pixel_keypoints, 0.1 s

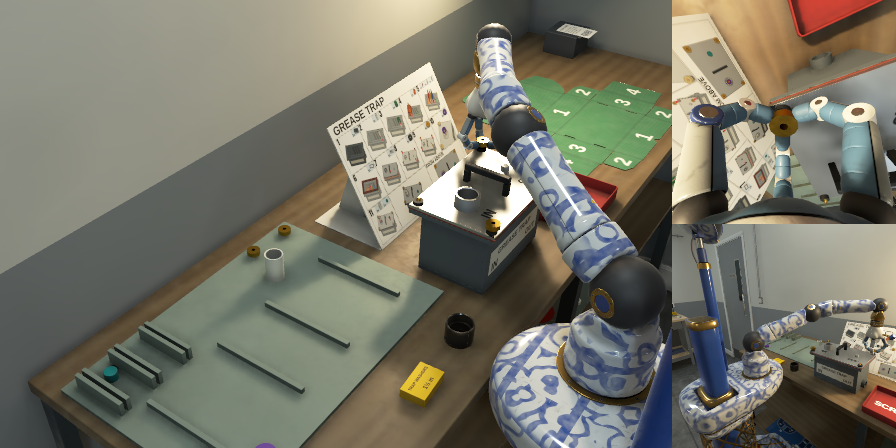R 330 -175 1734, 1 81 59, 2 59 -81, 23, tips 0 -21 131, 18 8 131, -16 7 131. Base. Camera 1057, -1 -81 -59

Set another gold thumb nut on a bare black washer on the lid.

R649313500642380497644389504t500501499i498499499m502499499 B500500500
